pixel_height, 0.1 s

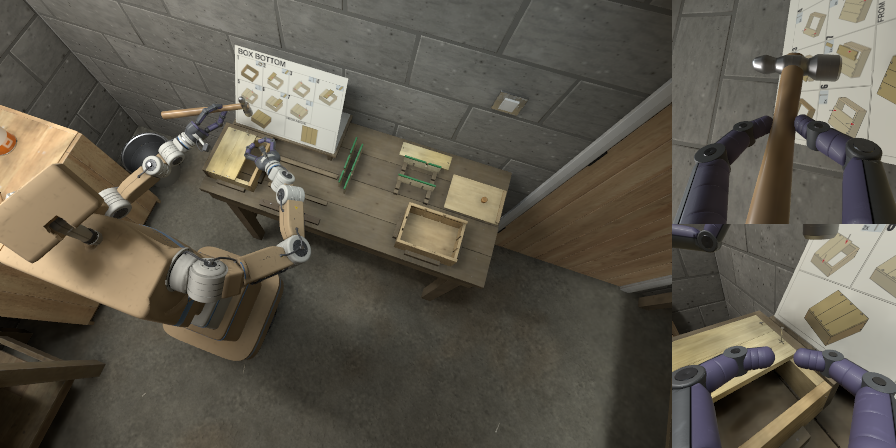R -316 1260 744, -51 24 82, 85 0 53, 15, tips 0 -16 130, 0 16 130. L -413 1136 797, 76 -25 60, 23 97 11, 15, tips 0 16 145, 0 -16 146. Base. Camera 1385, -1 95 31, 100 1 0

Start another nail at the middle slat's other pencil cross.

R255141125500500499500t500500500i500500500 L215107250500500496485t500473486i500537477 B500500500
